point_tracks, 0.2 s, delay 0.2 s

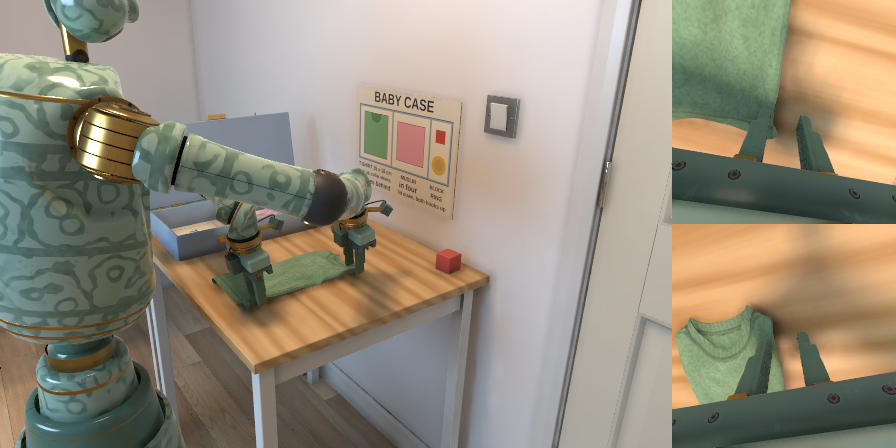R 44 96 1289, 5 83 56, 58 43 -69, 30. L -168 148 1152, 10 86 51, 56 37 -74, 30. Base. Camera 592, 0 -93 -36
0: (351.7, 221.4, 1.222)
1: (347.3, 258.3, 1.306)
2: (359.9, 268.3, 1.271)
10: (245.5, 245.8, 1.091)
11: (261.5, 298.3, 1.133)
12: (250.8, 287.5, 1.170)
base: (0.000, 0.000, 0.000)

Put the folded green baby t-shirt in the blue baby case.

0: (351.7, 214.2, 1.214)
1: (348.0, 252.6, 1.296)
2: (360.8, 262.1, 1.261)
10: (244.5, 236.9, 1.086)
11: (261.4, 291.0, 1.124)
12: (250.8, 281.1, 1.161)
